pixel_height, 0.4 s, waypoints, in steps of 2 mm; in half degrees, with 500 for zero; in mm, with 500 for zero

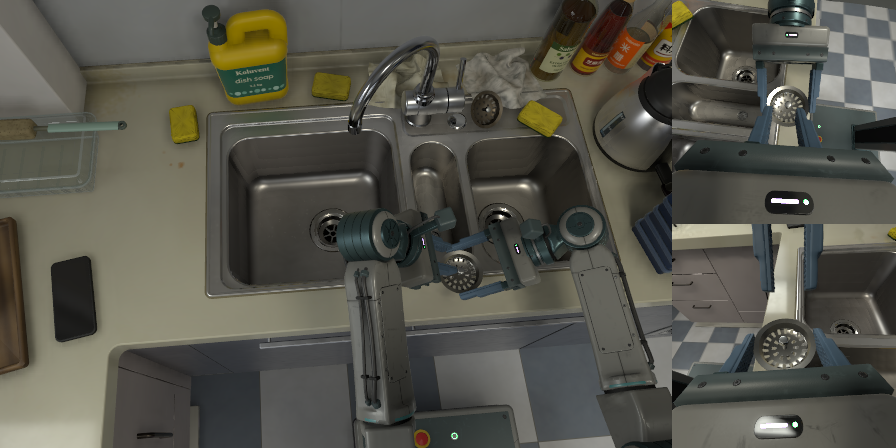R 220 893 267, -85 50 -18, -20 0 98, 76. L 183 831 271, 66 75 9, 13 0 -99, 30. Camera 1798, 0 93 37, 100 0 0

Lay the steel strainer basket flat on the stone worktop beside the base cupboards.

R462262461500500500490 L445258484
